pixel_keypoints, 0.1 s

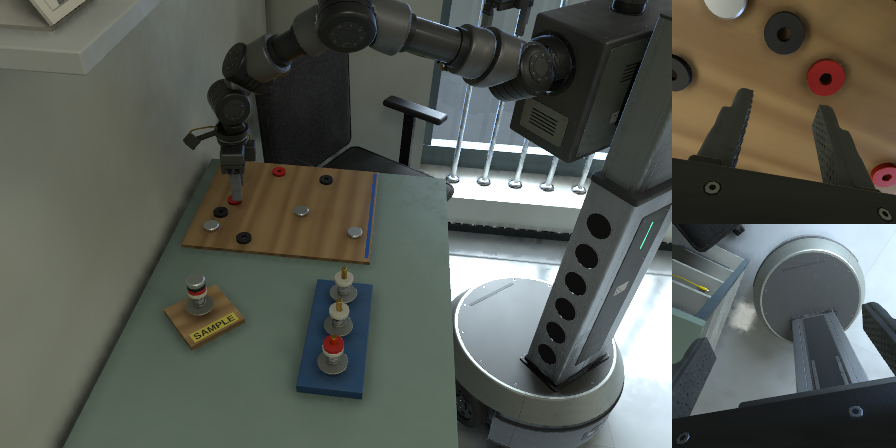R 406 -461 1424, -2 77 64, 85 -32 42, 110. L -216 -80 1287, -2 77 63, -7 -63 77, 46. Base. Camera 1616, 2 -77 -64

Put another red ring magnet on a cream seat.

R675145500645225500683210500 L393373527399429525397454526 B500500500
